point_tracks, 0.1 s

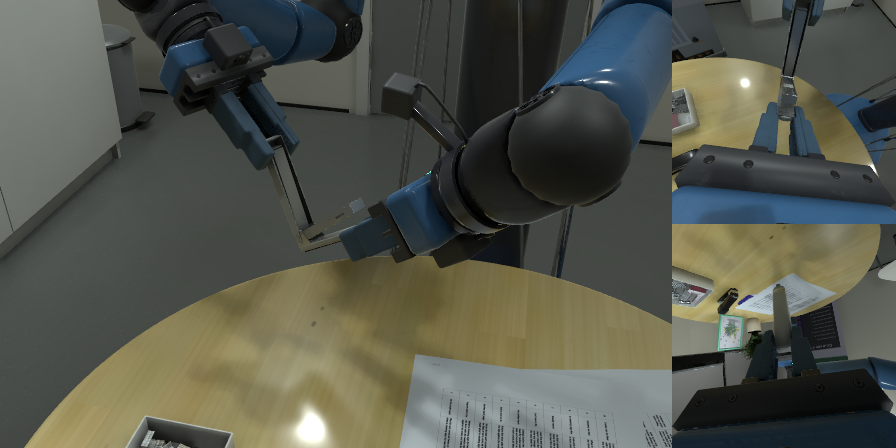R -61 -73 681, 58 80 -17, 70 -39 60, 21. L 28 11 632, -54 27 80, 70 -38 60, 19. Camera 499, 0 -84 -54
0: (202.6, 50.9, 0.701)
1: (254.7, 153.3, 0.669)
2: (287.5, 139.3, 0.693)
10: (458.4, 194.4, 0.536)
11: (381.7, 227.0, 0.644)
12: (351.8, 244.6, 0.620)

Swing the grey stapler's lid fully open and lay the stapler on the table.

0: (189.5, 68.7, 0.730)
1: (239.2, 167.8, 0.699)
2: (269.5, 154.8, 0.722)
10: (459.1, 194.5, 0.535)
11: (374.7, 230.1, 0.637)
12: (359.5, 239.1, 0.625)
